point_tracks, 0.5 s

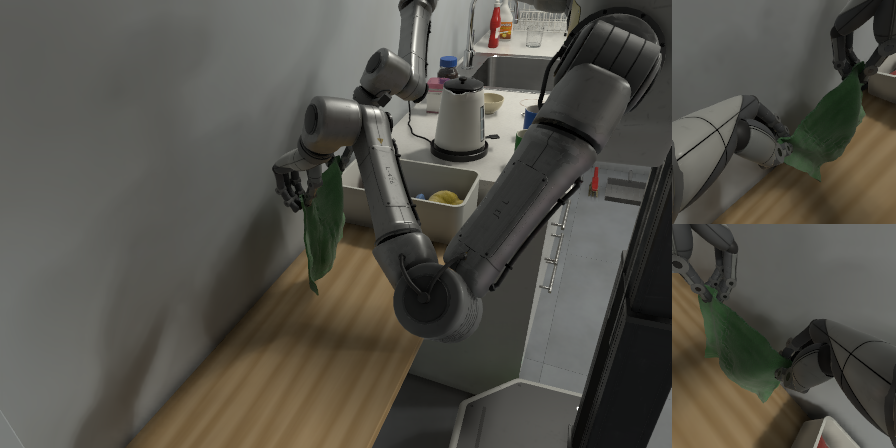R 8 -133 1187, 5 91 42, -100 1 9, 0, tips 18 48 132, 26 60 134, 6 59 135, -11 55 131. L -60 -45 1039, 11 80 59, 78 30 -55, 0, tips 19 -50 131, 24 -65 136, 6 -60 135, -11 -56 131. Camera 818, -6 -84 -54
0: (336.2, 112.5, 1.137)
1: (343.0, 164.7, 1.186)
2: (334.3, 164.9, 1.188)
3: (0.018, 0.048, 0.132)
4: (0.026, 0.060, 0.134)
5: (0.006, 0.059, 0.135)
6: (-0.011, 0.055, 0.131)
10: (295.9, 147.1, 0.968)
11: (308.9, 201.7, 1.033)
12: (301.4, 198.9, 1.045)
13: (0.019, -0.050, 0.131)
14: (0.024, -0.065, 0.136)
15: (0.006, -0.060, 0.135)
16: (-0.011, -0.056, 0.131)

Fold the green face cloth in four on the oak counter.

0: (337.3, 110.4, 1.135)
1: (344.4, 161.8, 1.190)
2: (335.7, 162.0, 1.192)
3: (0.021, 0.074, 0.118)
4: (0.022, 0.044, 0.127)
5: (0.006, 0.051, 0.130)
10: (296.6, 149.1, 0.975)
11: (309.4, 203.0, 1.040)
12: (302.1, 200.2, 1.051)
13: (0.021, -0.073, 0.120)
14: (0.022, -0.044, 0.127)
15: (0.006, -0.050, 0.130)
